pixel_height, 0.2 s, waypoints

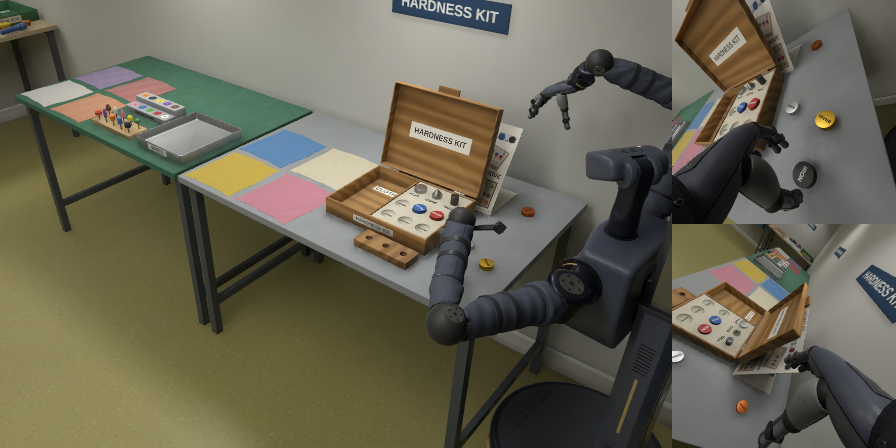R 625 762 1721, 0 100 0, -69 0 72, 96, tips 15 -12 123, 21 106 124, 4 106 125, -13 107 122, -28 104 102. L 331 1050 1420, 0 100 0, -10 0 -99, 62, tips 15 -8 124, 24 -85 125, 6 -85 126, -10 -40 66, -21 -39 59. Base. Camera 1123, -1 55 84, 100 1 0

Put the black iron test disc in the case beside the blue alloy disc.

R548119360 L455268040499500500499t500500500i500500500m500500500r500500500l501499500 B500500500
